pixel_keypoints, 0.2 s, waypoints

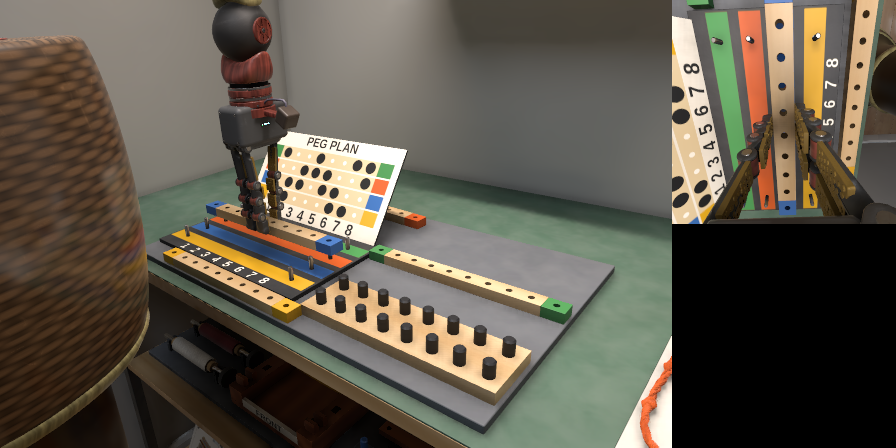R -112 -13 824, 7 92 38, -67 33 -67, 25. Camera 386, -6 -92 -39

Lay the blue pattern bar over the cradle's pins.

R403382527418485516409491537
